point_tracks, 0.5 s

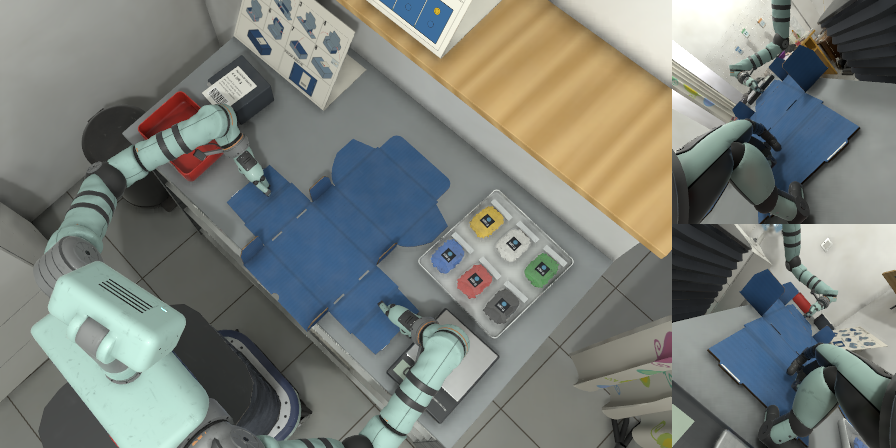R 131 219 1509, -9 19 98, -69 -72 7, 30, tips 13 10 91, 13 67 91, 5 37 63. L -188 -90 1624, 15 43 89, -68 -61 41, 30, tips 13 -10 91, 13 -67 91, 5 -37 62. Base. Camera 1511, -3 -32 -95
0: (403.0, 316.5, 1.392)
1: (400.3, 327.2, 1.507)
2: (385.2, 311.2, 1.511)
3: (0.013, 0.010, 0.091)
4: (0.013, 0.067, 0.091)
5: (0.005, 0.037, 0.063)
10: (244.7, 160.8, 1.518)
11: (251.8, 180.2, 1.635)
12: (264.6, 192.1, 1.614)
13: (0.013, -0.010, 0.091)
14: (0.013, -0.067, 0.091)
15: (0.005, -0.037, 0.062)
base: (0.000, 0.000, 0.000)

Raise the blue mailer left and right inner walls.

0: (385.9, 296.4, 1.379)
1: (396.5, 319.9, 1.479)
2: (381.4, 305.6, 1.496)
3: (0.012, 0.012, 0.090)
4: (0.013, 0.068, 0.091)
10: (257.7, 170.8, 1.479)
11: (253.5, 178.9, 1.599)
12: (266.9, 192.8, 1.593)
13: (0.012, -0.012, 0.090)
14: (0.013, -0.068, 0.091)
